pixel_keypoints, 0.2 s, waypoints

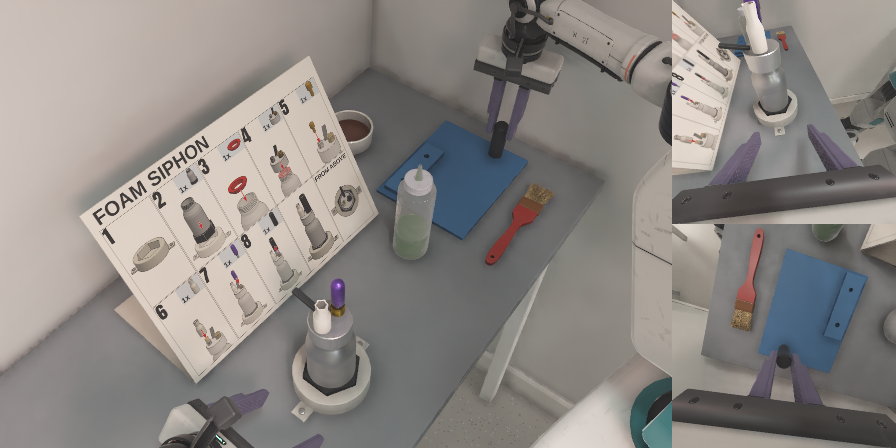R 294 -171 1205, 0 63 78, -87 -39 31, 25. L -66 257 880, 47 0 88, 76 50 -41, 86. Base. Camera 909, -1 -63 -78

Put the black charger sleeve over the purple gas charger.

R678264485670349490658344482 L392833500
